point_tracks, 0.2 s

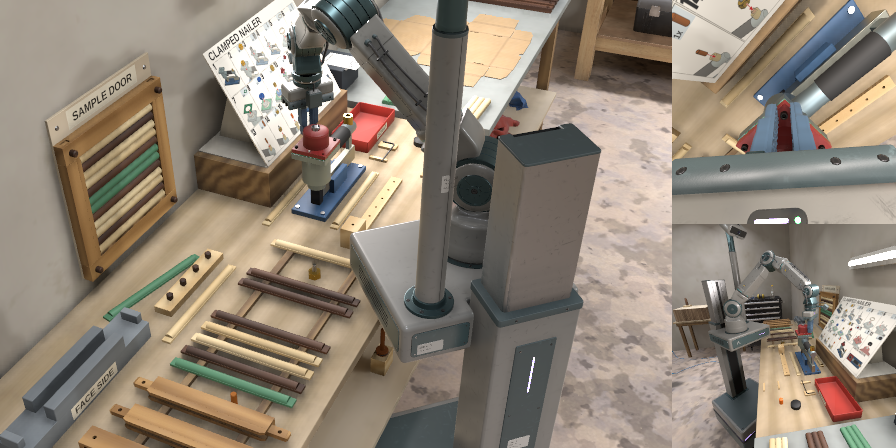R -64 -221 1969, 1 81 59, 89 -27 36, 13. Base. Camera 1179, -1 -81 -59
0: (306.1, 81.5, 1.898)
1: (301.1, 129.7, 1.963)
2: (313.8, 126.5, 1.975)
base: (0.000, 0.000, 0.000)

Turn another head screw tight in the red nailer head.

0: (305.6, 81.3, 1.897)
1: (302.7, 130.9, 1.957)
2: (311.1, 125.1, 1.979)
